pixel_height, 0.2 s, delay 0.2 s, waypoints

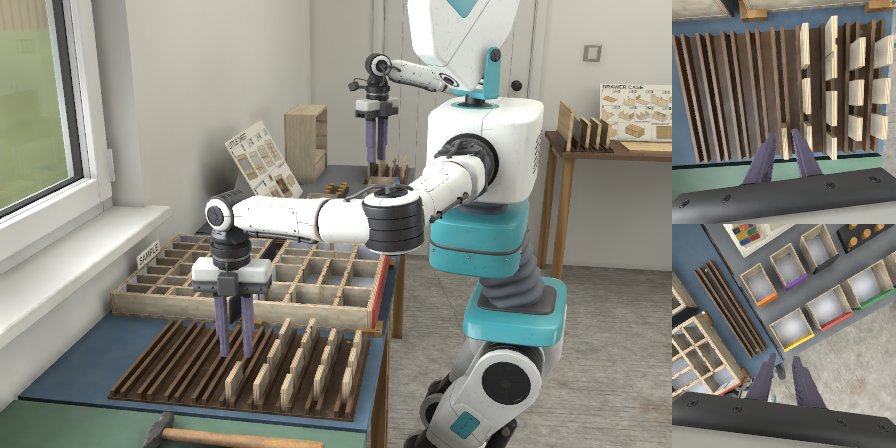R 117 427 1895, 0 100 0, 73 0 68, 30. L -177 590 1067, 0 100 1, 100 0 -8, 30. Base. Camera 666, 0 32 95, 100 0 0

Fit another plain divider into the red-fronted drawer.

R375156239500499500500 L233358068499508501500 B500500500
